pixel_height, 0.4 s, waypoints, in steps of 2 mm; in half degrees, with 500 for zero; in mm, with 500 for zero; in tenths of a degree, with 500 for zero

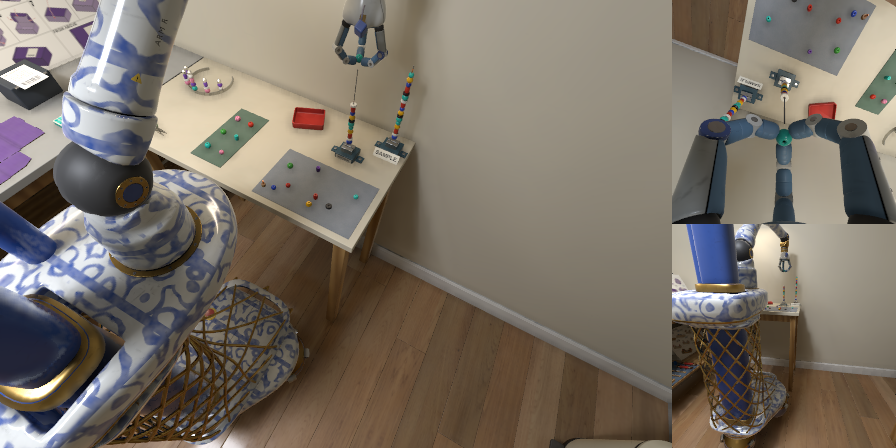R 75 410 702, 0 100 0, -78 0 62, 13, tips 0 -14 132, 13 7 132, -13 7 132. Base. Camera 1479, 5 84 54, 100 -6 0

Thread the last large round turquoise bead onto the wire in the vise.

R357072522500500500487t500504498i494497496m507496496 B500500500
